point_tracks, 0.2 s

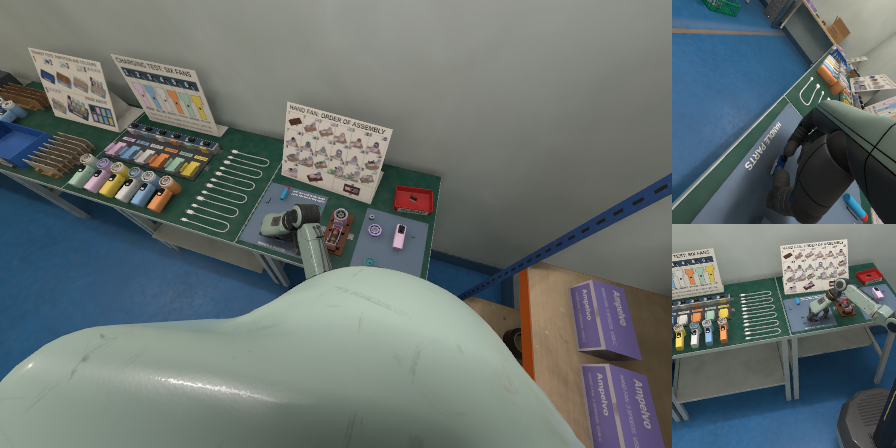R -211 52 927, 0 34 94, -98 -17 7, 11, tips 23 34 128, 23 76 130, 8 53 86, -13 48 76. Base. Head 19 60. Camera 1649, 0 -50 -87
0: (271.0, 226.3, 0.815)
1: (283.0, 237.5, 0.926)
2: (274.9, 236.1, 0.928)
3: (0.023, 0.034, 0.128)
4: (0.023, 0.076, 0.130)
5: (0.008, 0.053, 0.086)
6: (-0.013, 0.048, 0.076)
base: (0.000, 0.000, 0.000)
head: (0.327, 1.047)

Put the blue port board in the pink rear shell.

0: (270.6, 225.3, 0.809)
1: (281.2, 236.4, 0.921)
2: (276.0, 235.5, 0.922)
3: (0.023, 0.037, 0.127)
4: (0.025, 0.071, 0.129)
5: (0.008, 0.053, 0.082)
6: (-0.013, 0.048, 0.073)
head: (0.324, 1.047)
